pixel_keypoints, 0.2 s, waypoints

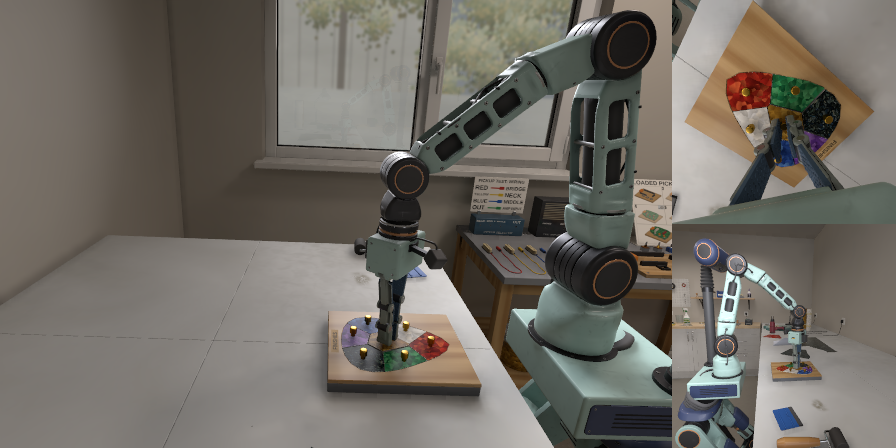R 93 189 736, -5 95 31, -59 22 -78, 10. Base. Camera 450, 4 -95 -31

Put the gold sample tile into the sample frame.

R557566501554655495548662506 B500500500
